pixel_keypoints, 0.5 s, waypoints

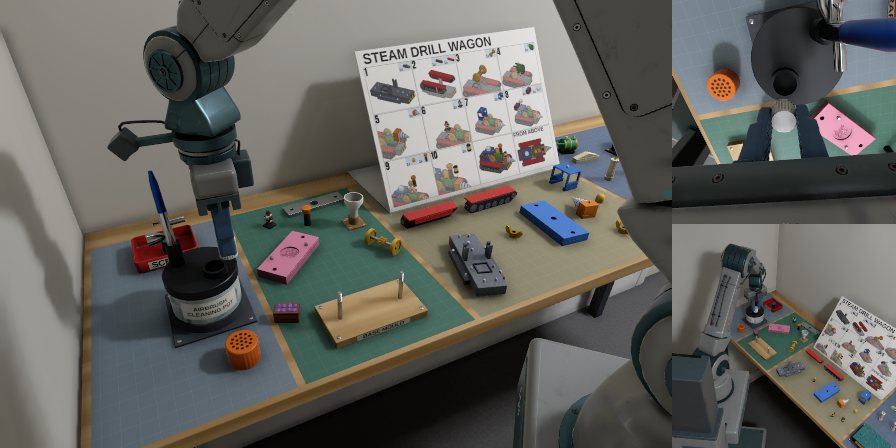R -142 20 597, 3 83 55, -31 -52 80, 22. Base. Camera 1267, -3 -84 -55

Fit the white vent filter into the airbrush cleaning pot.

R357407505376539520374525490 B500500500
